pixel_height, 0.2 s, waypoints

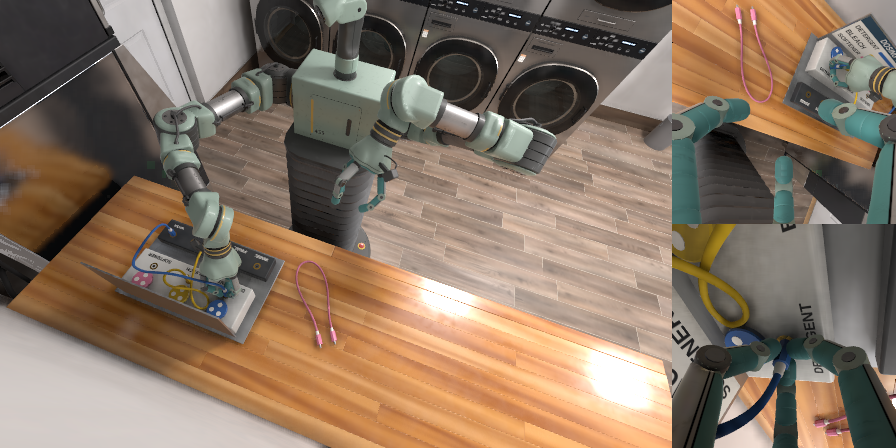R -231 785 266, -5 94 -33, 90 18 40, 8, tips 0 -12 144, 10 6 144, -9 8 145. L 68 548 411, -40 82 -41, -63 -57 -53, 66, tips 0 41 143, 36 -20 144, -35 -21 143. Base. Camera 866, 7 85 53, 100 -8 0

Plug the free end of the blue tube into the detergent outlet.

R225292074506500495538t500535472i461477457m540474455 L346198317500500500501t500500500i500500500m500500501 B500500500
